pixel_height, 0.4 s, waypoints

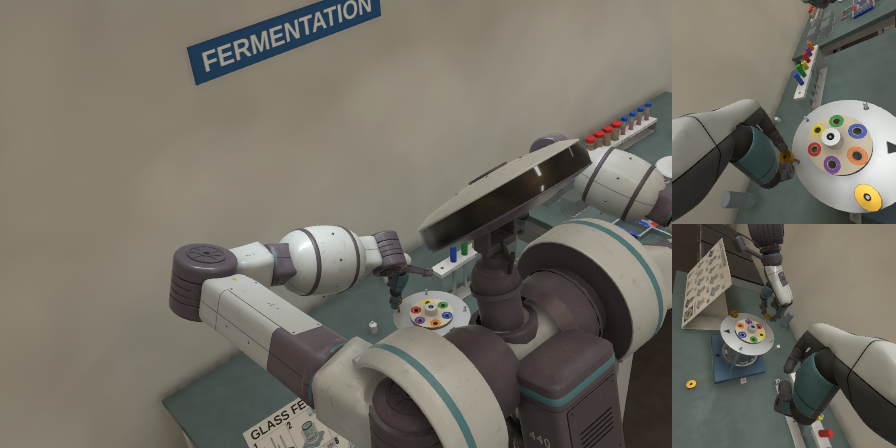R 289 1049 1445, 0 100 0, -100 0 7, 6, tips 24 39 133, 26 77 135, 8 54 93. L 15 1140 1359, -12 99 3, -21 1 -98, 9, tips 22 -37 153, 23 -78 155, 8 -55 79. Base. Camera 1378, -7 55 83, 99 12 0

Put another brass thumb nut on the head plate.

R499236329500500500501t500500500i499500500m500501500 L396297235500500500491t501488497i502513496m500500500 B500500500
